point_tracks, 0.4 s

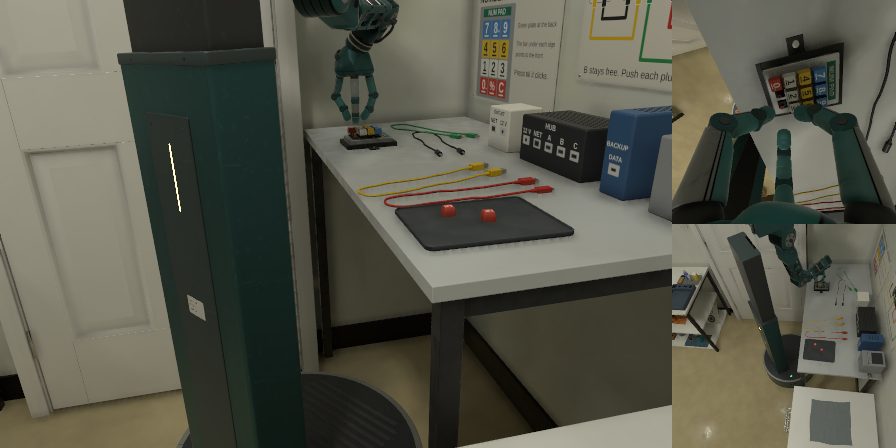R 47 -265 1223, 4 93 36, 85 15 -50, 27, tips 0 -21 153, 19 11 153, -19 11 153. Base. Camera 269, -4 -93 -36
0: (353.0, 62.2, 1.179)
1: (346.2, 113.5, 1.234)
2: (363.0, 114.3, 1.211)
3: (0.000, -0.021, 0.153)
4: (0.019, 0.011, 0.153)
5: (-0.019, 0.011, 0.153)
base: (0.000, 0.000, 0.000)

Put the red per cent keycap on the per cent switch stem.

0: (370.2, 64.3, 1.079)
1: (363.8, 119.5, 1.139)
2: (378.6, 121.6, 1.105)
5: (-0.018, 0.010, 0.153)
